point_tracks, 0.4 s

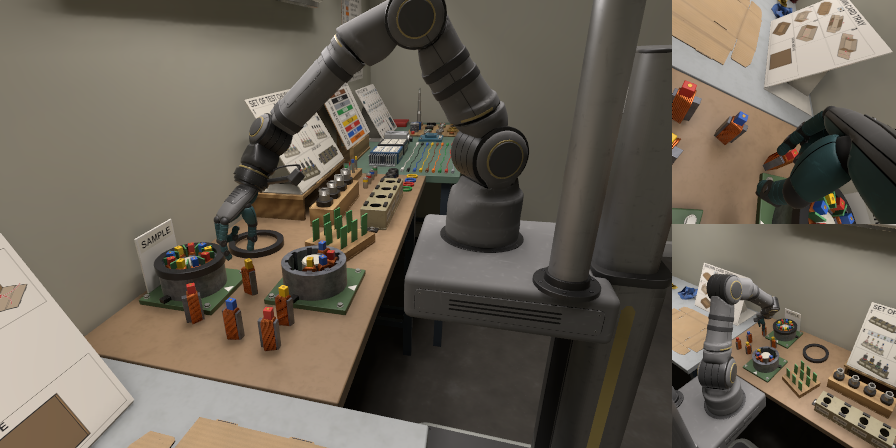R -176 47 754, 5 93 37, -71 30 -64, 20, tips 13 16 104, 13 62 106, 5 36 62. Base. Camera 1274, -5 -92 -38
0: (228.6, 185.1, 0.710)
1: (247.5, 245.0, 0.767)
2: (228.5, 252.5, 0.741)
3: (0.013, 0.016, 0.104)
4: (0.013, 0.062, 0.106)
5: (0.005, 0.036, 0.062)
base: (0.000, 0.000, 0.000)

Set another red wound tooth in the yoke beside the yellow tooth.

0: (175.3, 202.4, 0.695)
1: (199.6, 263.7, 0.747)
2: (176.1, 268.4, 0.734)
base: (0.000, 0.000, -0.001)
